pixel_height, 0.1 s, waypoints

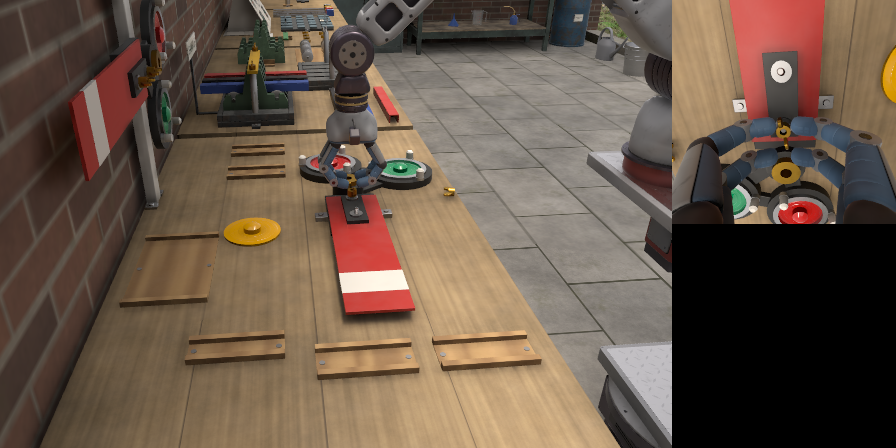R 26 463 1039, 1 100 0, -100 1 -7, 14, tips 18 -15 130, 18 15 131, -18 15 130, -18 -15 130. Base. Camera 522, 0 47 88, 100 1 0

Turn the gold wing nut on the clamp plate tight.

R351190045500477500489t500506500i500495500m500496500r500504500 B500500501
